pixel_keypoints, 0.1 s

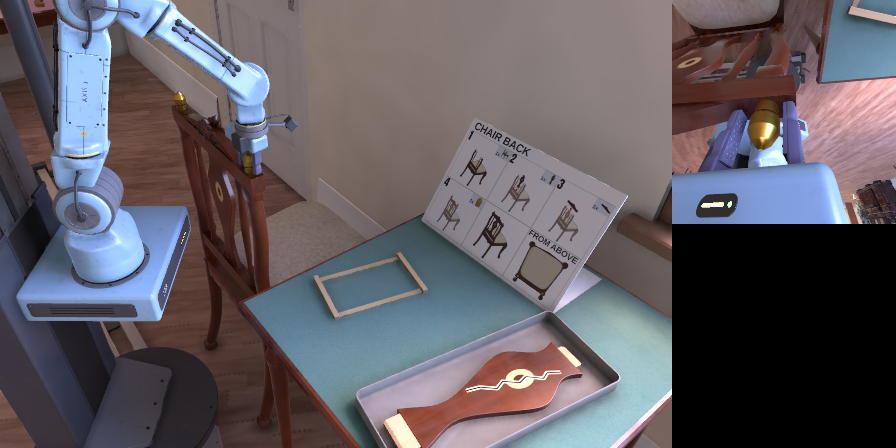R -179 -125 1227, -1 79 62, 68 45 -57, 44. Base. Camera 1645, 0 -78 -62

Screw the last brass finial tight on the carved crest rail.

R416339505409408497434416512 B500500500
